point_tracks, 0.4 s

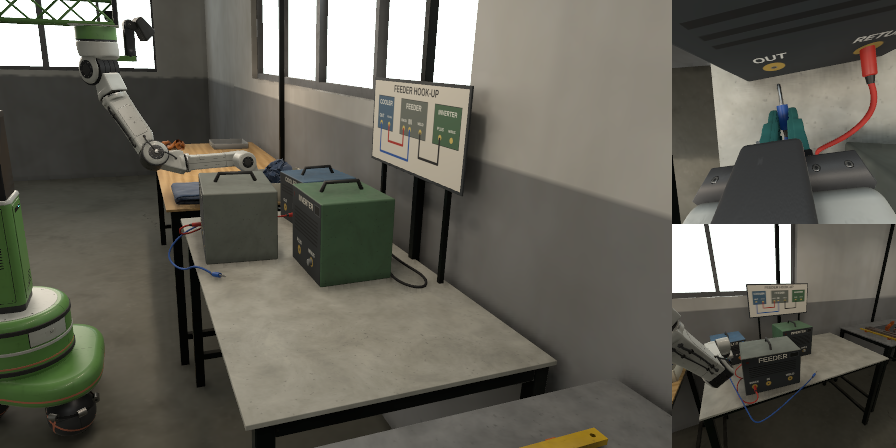R -280 -70 2210, 37 81 46, 46 27 -84, 14. Base. Camera 655, 3 -96 -29
0: (255.2, 181.8, 2.155)
1: (266.4, 205.1, 2.225)
2: (269.3, 207.1, 2.196)
base: (0.000, 0.000, 0.000)

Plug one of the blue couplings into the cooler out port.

0: (256.2, 181.7, 2.158)
1: (268.0, 205.3, 2.222)
2: (269.8, 206.5, 2.205)
